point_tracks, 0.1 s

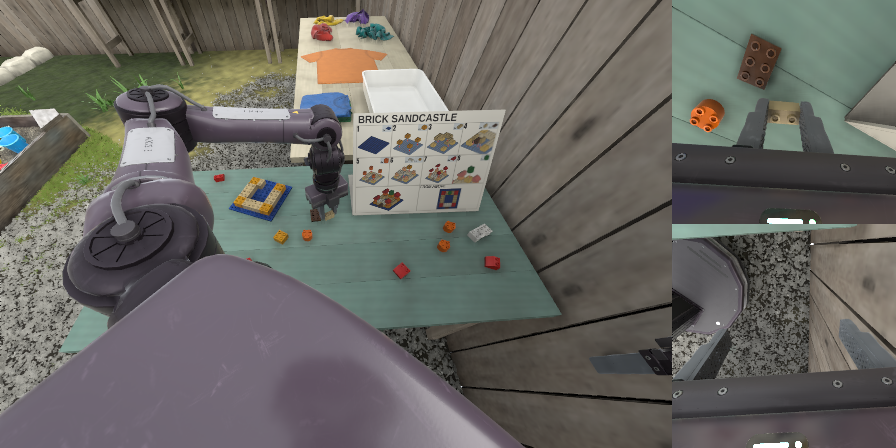R 438 194 320, 0 56 83, 100 -8 6, 110. L -24 -36 698, 1 57 82, 88 -40 27, 30. Base. Head 39 55. Camera 597, 0 -57 -82
0: (780.4, 351.3, 0.220)
1: (599.9, 364.3, 0.316)
2: (683.7, 354.0, 0.323)
10: (325.6, 184.2, 0.599)
11: (334.3, 208.5, 0.705)
12: (319.9, 214.7, 0.692)
base: (0.000, 0.000, 0.000)
head: (0.684, 0.967)

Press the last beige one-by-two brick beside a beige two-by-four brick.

0: (779.9, 351.0, 0.220)
1: (599.6, 364.1, 0.316)
2: (683.5, 353.8, 0.323)
10: (308.8, 173.5, 0.608)
11: (315.1, 200.4, 0.711)
12: (309.9, 203.5, 0.704)
head: (0.682, 0.967)
